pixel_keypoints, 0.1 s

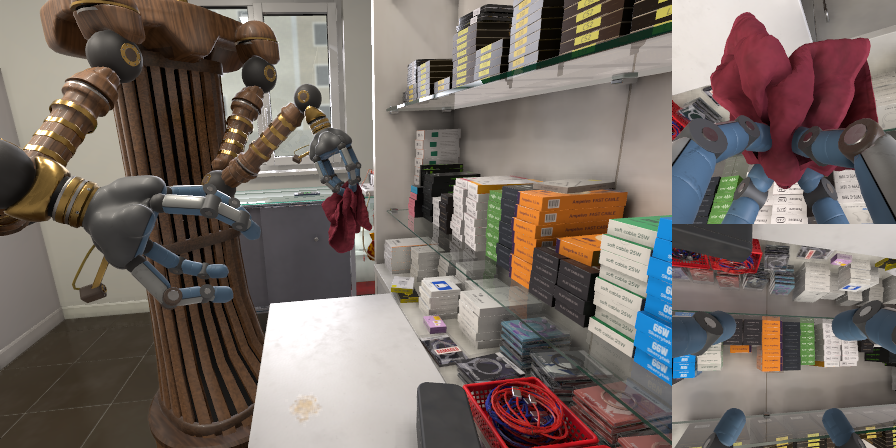R -154 41 514, 84 34 42, 3 -80 60, 109, tips 0 -65 179, 64 0 179, 0 64 179, -64 0 179. L 37 -108 1036, 42 91 6, -44 15 89, 16, tips 0 18 178, 22 -1 179, 0 -18 180, -19 3 179. Camera 1273, -4 -97 -24

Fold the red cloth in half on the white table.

R307498500385602497403486503i500500500m500500500r500500500 L494389500510445494513443506t500497498i493502497m500508496r506498497
